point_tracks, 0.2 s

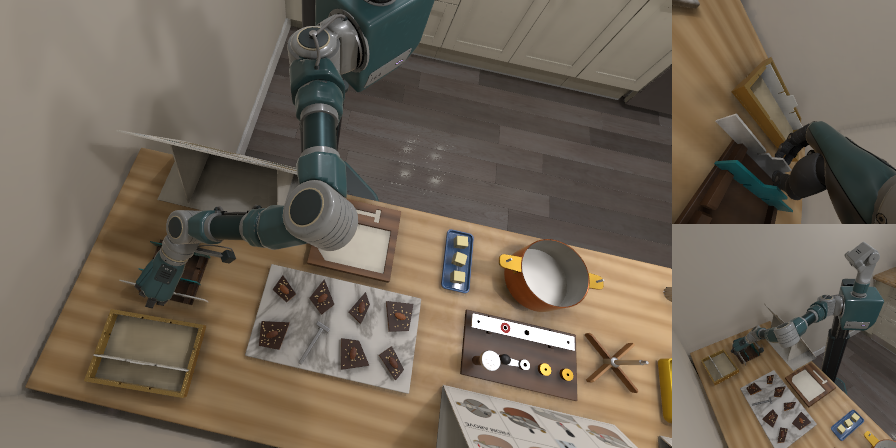R -420 156 860, -55 27 79, -22 86 -46, 13, tips 15 33 124, 23 61 126, 7 61 125, -10 40 66, -21 39 60. Base. Camera 935, 7 -35 -93
0: (168.2, 281.1, 0.765)
1: (162.0, 282.0, 0.868)
2: (155.7, 295.1, 0.852)
3: (0.015, 0.033, 0.124)
4: (0.023, 0.061, 0.126)
5: (0.007, 0.061, 0.125)
6: (-0.010, 0.040, 0.066)
7: (-0.021, 0.039, 0.060)
base: (0.000, 0.000, 0.000)

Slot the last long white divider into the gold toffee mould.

0: (168.1, 280.9, 0.766)
1: (161.1, 283.6, 0.866)
2: (156.5, 293.5, 0.854)
3: (0.015, 0.037, 0.124)
4: (0.023, 0.055, 0.125)
5: (0.007, 0.057, 0.125)
6: (-0.010, 0.040, 0.065)
